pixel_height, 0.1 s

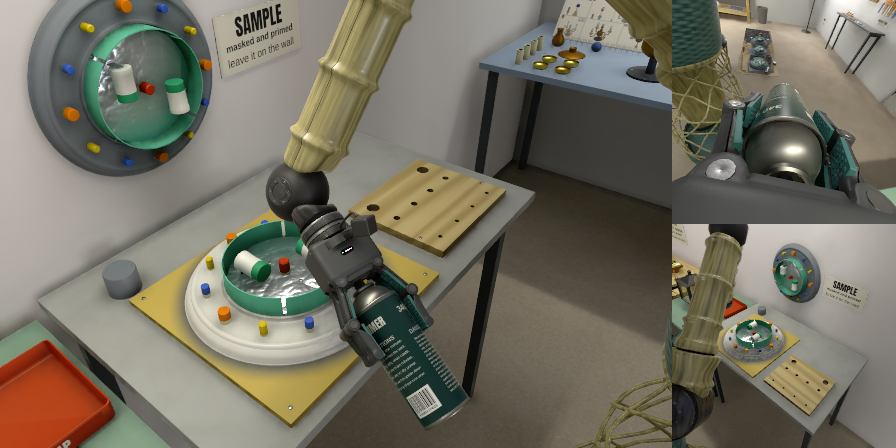R 58 508 455, 53 49 -69, -82 9 -56, 64. Base. Camera 691, -2 59 81, 100 3 0

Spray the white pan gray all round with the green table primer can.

R376344183501503498490 B500500500
